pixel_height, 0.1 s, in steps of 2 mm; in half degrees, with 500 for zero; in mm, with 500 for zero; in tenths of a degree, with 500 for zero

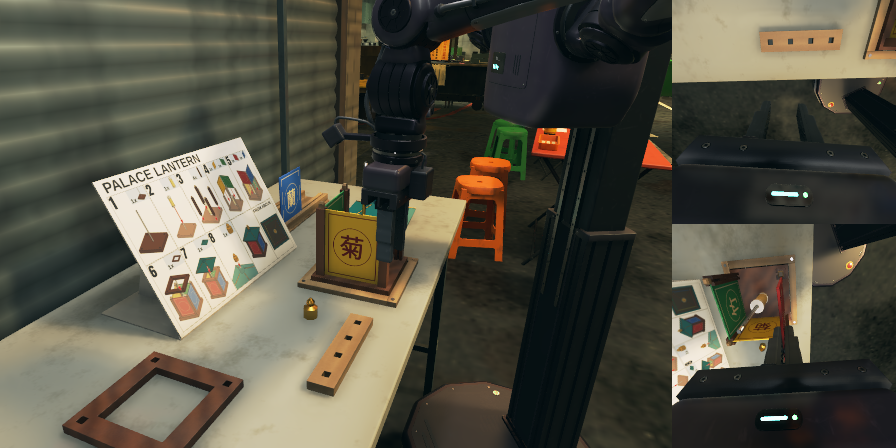R 130 208 905, 0 100 1, 94 0 -35, 2. L 79 264 577, 0 100 0, 46 0 89, 34. Base. Camera 1295, 1 37 93, 100 -2 0

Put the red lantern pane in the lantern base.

R398163530500500500498 L390246515 B500500500
